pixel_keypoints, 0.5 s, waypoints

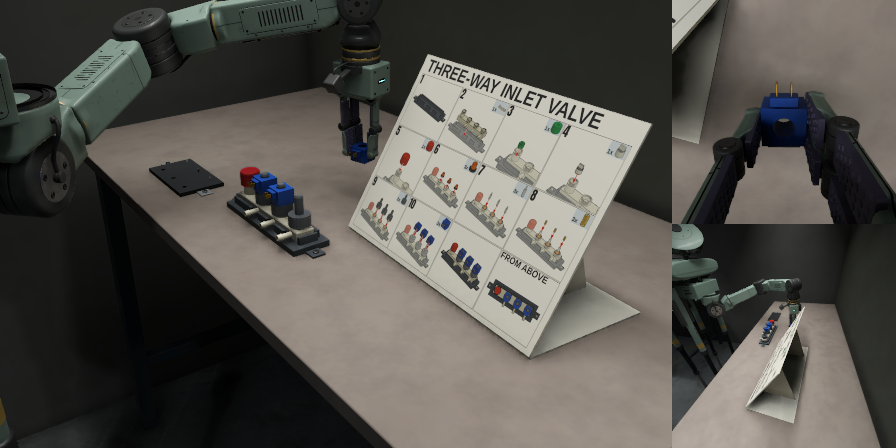R 46 -138 1280, 3 89 45, -76 -27 59, 31. Base. Camera 1391, -2 -90 -44

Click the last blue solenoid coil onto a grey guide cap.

R461297372472416375457404379 B500500500
